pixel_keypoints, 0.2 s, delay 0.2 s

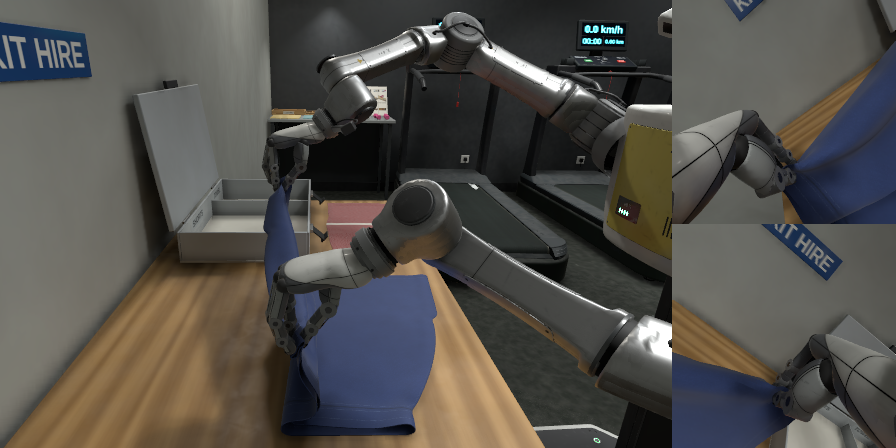R -123 -84 923, -28 90 32, -96 -24 -15, 0, tips 16 37 133, 25 50 134, 6 51 135, -11 51 131. L -59 146 582, -28 91 31, 96 25 14, 0, tips 16 -35 134, 25 -51 135, 3 -51 136, -11 -50 131. Base. Camera 479, 2 -94 -34

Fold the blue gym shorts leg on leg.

R450357501441441500431437500t503530486i495483492m500490494r500499500 L474543497458664499444659499t504466486i494517491m502509494r500498500
